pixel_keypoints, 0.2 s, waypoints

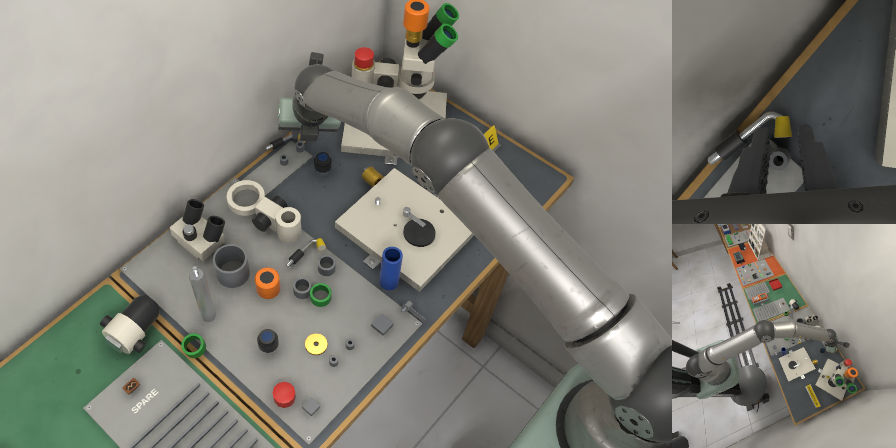R -63 -180 1433, -15 21 97, 99 2 15, 22. Base. Camera 1118, 1 -56 -83

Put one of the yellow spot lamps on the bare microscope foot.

R472337513454367513476369512 B500500500
